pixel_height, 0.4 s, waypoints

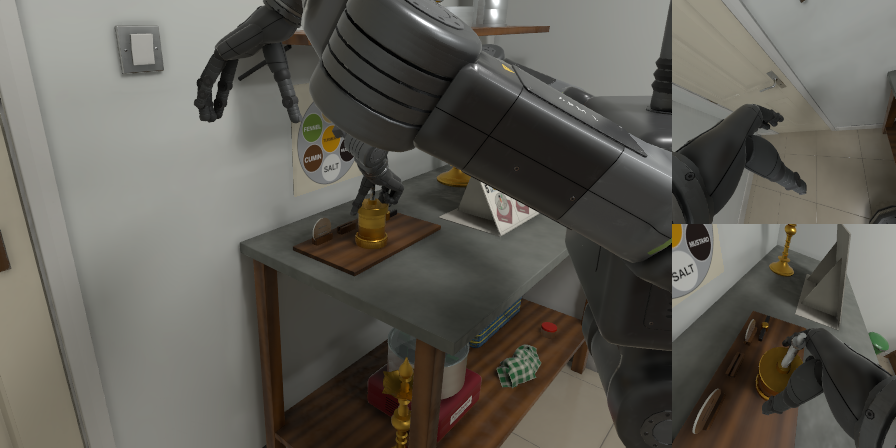R 84 418 1124, -24 94 26, 75 1 66, 95, tips 15 -8 124, 24 102 125, 7 102 125, -10 40 66, -21 39 60. L -112 121 691, 0 100 0, 97 0 -25, 96, tips 15 12 123, 21 -106 124, 4 -106 125, -13 -107 122, -28 -104 102. Base. Camera 530, 0 38 92, 100 0 0

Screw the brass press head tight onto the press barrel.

R371204113500398500489t500507500i499497500m500496500r500500500l500500500 L254111410500500500500 B500500500
